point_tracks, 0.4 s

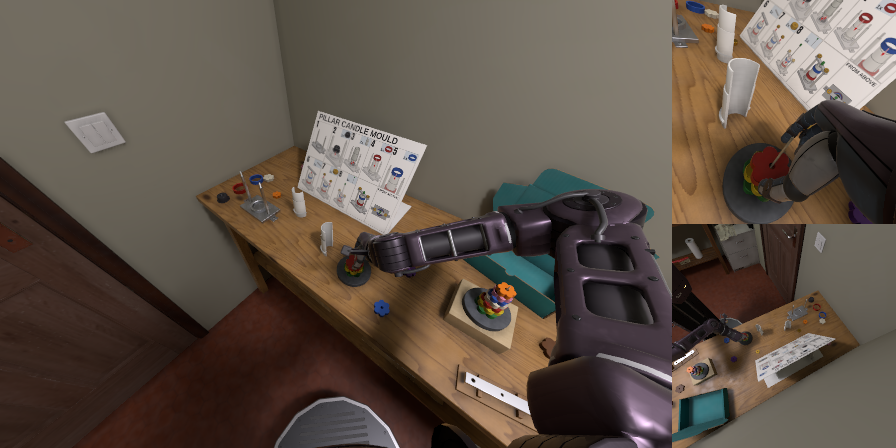R 53 88 603, -30 62 72, 14 -72 68, 31, tips 12 9 104, 13 69 105, 5 37 60, -9 34 53, -19 33 48. Base. Camera 572, 0 -69 -72
0: (374.0, 228.9, 0.517)
1: (354.1, 263.8, 0.586)
2: (355.6, 248.3, 0.620)
3: (0.012, 0.009, 0.104)
4: (0.013, 0.069, 0.105)
5: (0.005, 0.037, 0.060)
6: (-0.009, 0.034, 0.053)
7: (-0.019, 0.033, 0.048)
base: (0.000, 0.000, 0.000)

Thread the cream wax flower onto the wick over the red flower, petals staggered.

0: (371.7, 196.4, 0.473)
1: (353.2, 239.8, 0.541)
2: (353.6, 224.5, 0.576)
3: (0.013, 0.010, 0.104)
4: (0.013, 0.068, 0.105)
5: (0.005, 0.036, 0.062)
6: (-0.009, 0.034, 0.054)
7: (-0.018, 0.032, 0.050)
